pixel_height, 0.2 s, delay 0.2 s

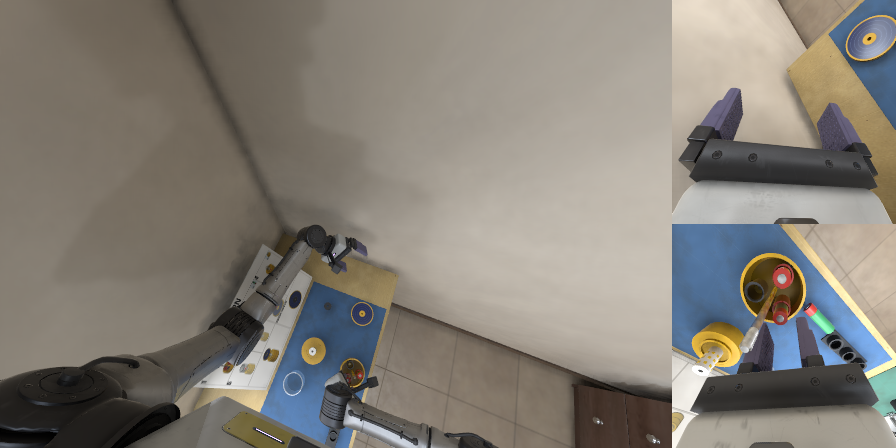R 27 922 -145, 16 98 10, 52 0 -86, 31. L 58 804 239, 78 59 -22, -63 69 -36, 94. Base. Camera 1013, 0 91 42, 100 0 0

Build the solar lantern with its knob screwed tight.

R343395096493467505500 L352258209 B500500500
